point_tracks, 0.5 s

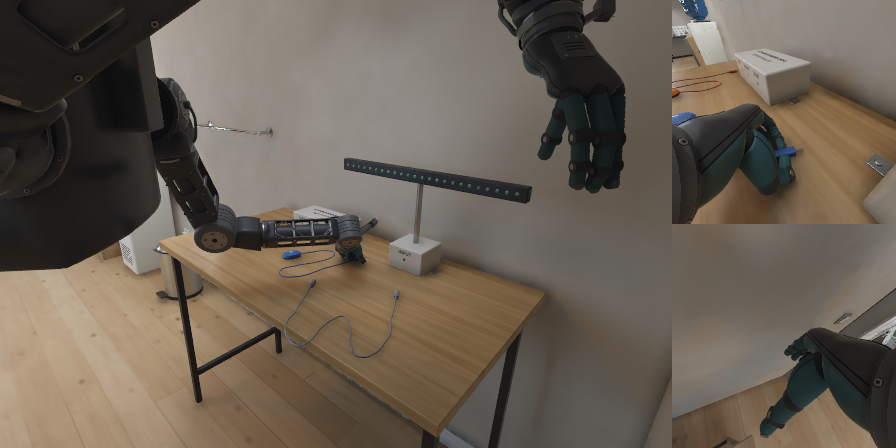R 267 -70 412, 7 91 40, -2 41 -91, 96, tips 15 -12 123, 21 106 124, 4 106 125, -13 107 122. L 76 124 1209, 42 74 52, 50 29 -81, 1, tips 19 -34 106, 20 -55 108, 7 -43 69, -10 -41 61. Base. Camera 523, 0 -94 -34
0: (593.1, 44.0, 0.364)
1: (545.0, 150.1, 0.465)
2: (604.0, 176.4, 0.359)
3: (0.015, -0.012, 0.123)
4: (0.021, 0.106, 0.124)
5: (0.004, 0.106, 0.125)
6: (-0.013, 0.107, 0.122)
10: (342.9, 234.1, 1.146)
11: (359.5, 261.3, 1.201)
12: (356.1, 259.0, 1.218)
13: (0.019, -0.034, 0.106)
14: (0.020, -0.055, 0.108)
15: (0.007, -0.043, 0.069)
16: (-0.010, -0.041, 0.061)
base: (0.000, 0.000, 0.000)

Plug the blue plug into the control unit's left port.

0: (593.0, 44.1, 0.364)
1: (544.8, 150.3, 0.465)
2: (603.9, 176.6, 0.359)
10: (341.5, 231.2, 1.138)
11: (358.1, 258.7, 1.193)
12: (354.7, 256.5, 1.210)
13: (0.018, -0.042, 0.101)
14: (0.021, -0.043, 0.100)
15: (0.007, -0.043, 0.065)
16: (-0.010, -0.042, 0.057)
